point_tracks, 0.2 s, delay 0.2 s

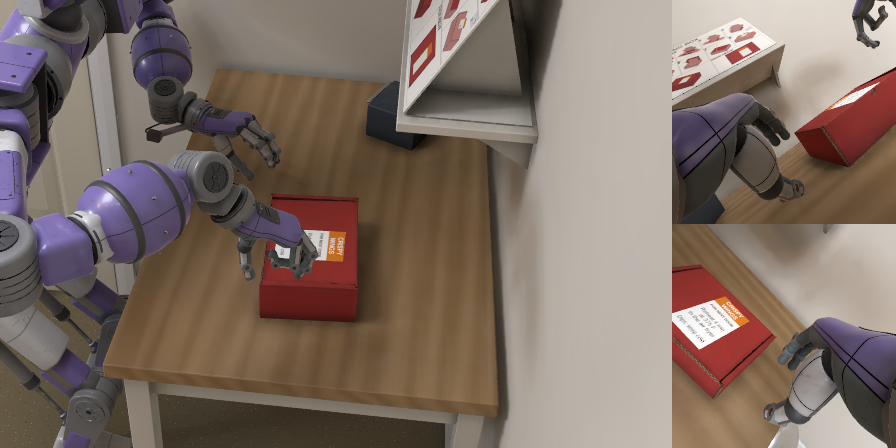R -92 68 1442, -5 78 63, 98 -10 20, 55, tips 15 12 124, 23 81 126, 6 82 125, -10 40 66. L -140 -106 1772, 59 78 21, -66 32 68, 55, tips 15 -12 124, 23 -82 126, 6 -82 125, -10 -40 66. Base. Camera 1892, 4 -78 -63
0: (273.7, 205.0, 1.367)
1: (248.1, 271.3, 1.435)
2: (297.5, 265.8, 1.450)
3: (0.015, 0.012, 0.124)
4: (0.023, 0.081, 0.126)
5: (0.006, 0.082, 0.125)
6: (-0.010, 0.040, 0.066)
10: (218.1, 112.9, 1.747)
11: (246.4, 172.7, 1.798)
12: (271.2, 157.8, 1.747)
13: (0.015, -0.012, 0.124)
14: (0.023, -0.082, 0.126)
15: (0.006, -0.082, 0.125)
16: (-0.010, -0.040, 0.066)
base: (0.000, 0.000, 0.000)

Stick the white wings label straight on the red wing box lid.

0: (273.6, 204.8, 1.367)
1: (248.0, 271.1, 1.435)
2: (297.4, 265.8, 1.450)
5: (0.006, 0.081, 0.125)
10: (222.6, 103.0, 1.768)
11: (249.9, 162.9, 1.817)
12: (274.0, 148.4, 1.765)
14: (0.023, -0.081, 0.126)
16: (-0.010, -0.040, 0.065)
